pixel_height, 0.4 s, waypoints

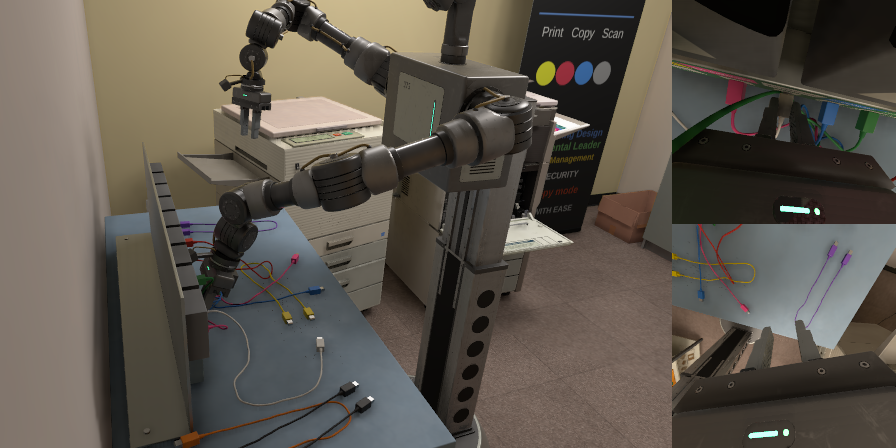R -221 435 1499, -6 100 -7, -78 0 62, 32. L -269 727 1036, -39 91 -16, -38 0 93, 17. Base. Camera 789, 3 43 90, 100 -6 0

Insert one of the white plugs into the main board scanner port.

R249131355500500500500 L192310062499501502483 B500500500
